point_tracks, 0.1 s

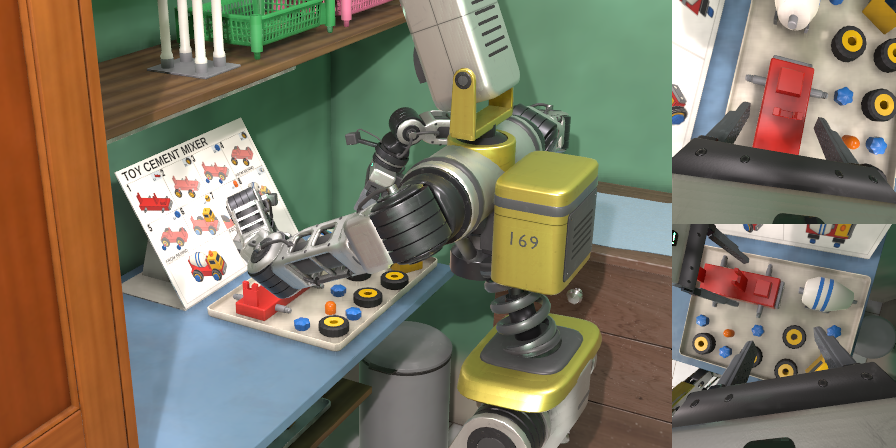R 47 -20 2033, -44 82 37, 7 -38 92, 80. L -111 100 2003, 26 63 73, 86 19 -47, 90. Base. Camera 913, -1 -92 -38
0: (385.3, 163.4, 1.988)
1: (356.9, 222.4, 1.987)
2: (359.6, 204.0, 2.079)
10: (260.3, 235.8, 1.915)
11: (302.7, 278.9, 1.977)
12: (256.8, 267.4, 2.029)
base: (0.000, 0.000, 0.000)

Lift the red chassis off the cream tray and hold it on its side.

0: (385.4, 163.5, 1.988)
1: (357.0, 222.5, 1.986)
2: (359.6, 204.1, 2.079)
10: (260.5, 235.7, 1.914)
11: (302.8, 278.8, 1.976)
12: (256.8, 267.3, 2.028)
